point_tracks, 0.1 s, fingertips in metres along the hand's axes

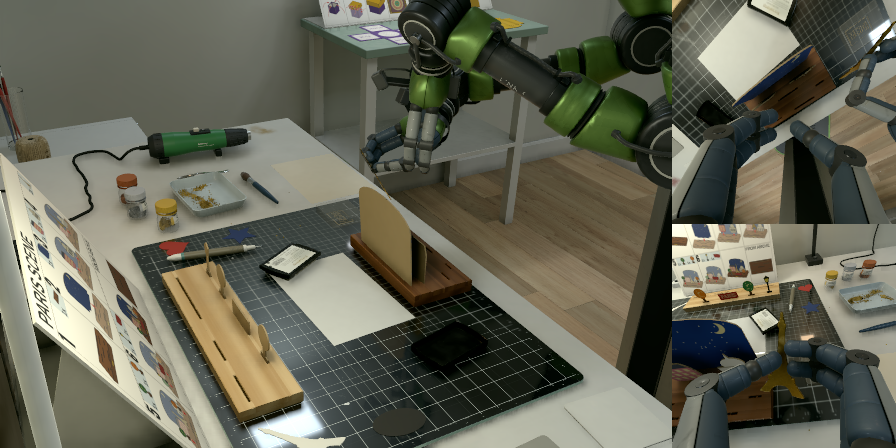R 61 -96 1251, -79 60 -12, -43 -40 81, 3, tips 0 -11 130, 12 9 130, -12 10 130. L 127 -99 1104, -8 90 43, 25 -40 88, 13, tips 0 15 145, 12 -15 147, -12 -15 147. Base. Camera 634, 0 -88 -47
0: (423.9, 126.7, 1.266)
1: (373.3, 169.8, 1.242)
2: (367.1, 165.3, 1.261)
3 thumb: (0.000, -0.011, 0.130)
4 index: (0.012, 0.009, 0.130)
5 middle: (-0.012, 0.010, 0.130)
10: (429.4, 80.4, 1.052)
11: (419.8, 154.4, 1.119)
12: (416.7, 161.4, 1.090)
13 thumb: (0.000, 0.015, 0.145)
14 index: (0.012, -0.015, 0.147)
15 middle: (-0.012, -0.015, 0.147)
base: (0.000, 0.000, 0.000)

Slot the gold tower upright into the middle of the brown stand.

0: (444.5, 143.5, 1.266)
1: (390.3, 175.7, 1.228)
2: (384.2, 171.3, 1.243)
3 thumb: (0.000, -0.007, 0.128)
4 index: (0.012, 0.008, 0.130)
5 middle: (-0.012, 0.006, 0.128)
10: (429.5, 80.4, 1.052)
11: (419.9, 154.3, 1.119)
12: (416.6, 161.4, 1.090)
13 thumb: (0.000, 0.016, 0.145)
